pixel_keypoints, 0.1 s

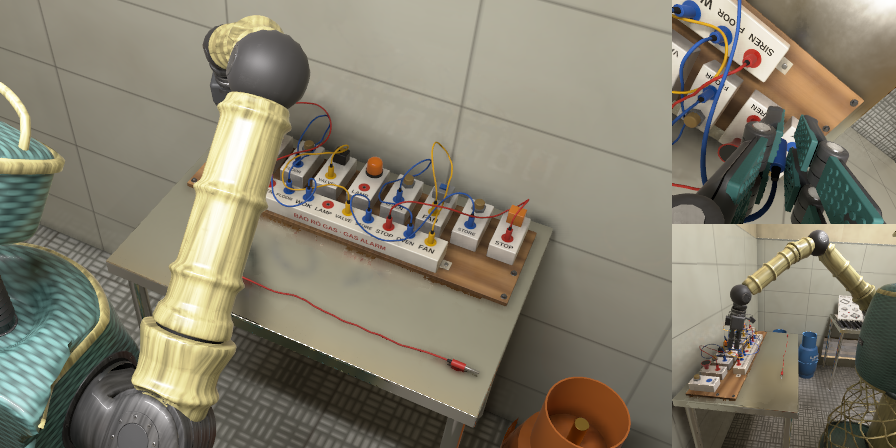R -214 -223 1766, 1 54 84, -100 -6 5, 13. Base. Camera 2198, 4 -69 -72

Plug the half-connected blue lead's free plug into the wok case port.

R391283528402332530393331530 B500500500
